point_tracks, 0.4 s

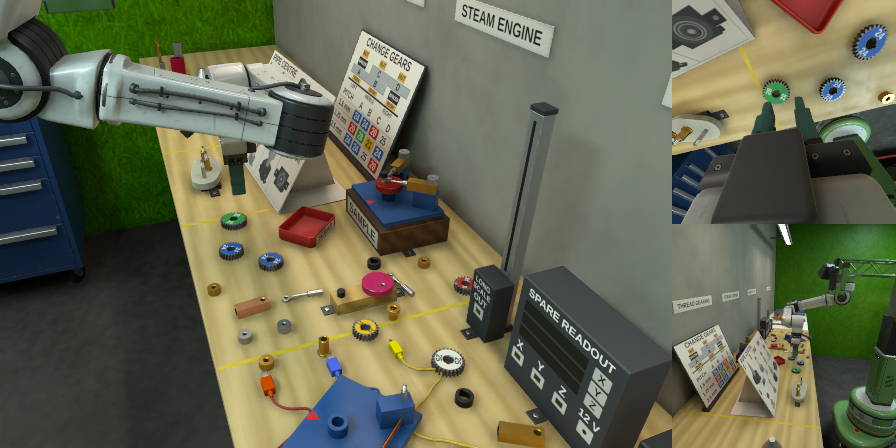R -213 -85 1198, 1 84 54, 23 53 -82, 31. Base. Camera 683, 0 -84 -54
0: (230.8, 132.4, 1.133)
1: (235.8, 178.4, 1.219)
2: (237.9, 189.3, 1.178)
base: (0.000, 0.000, 0.000)

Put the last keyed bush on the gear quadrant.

0: (247.3, 153.2, 1.056)
1: (254.6, 200.6, 1.142)
2: (250.7, 213.4, 1.100)
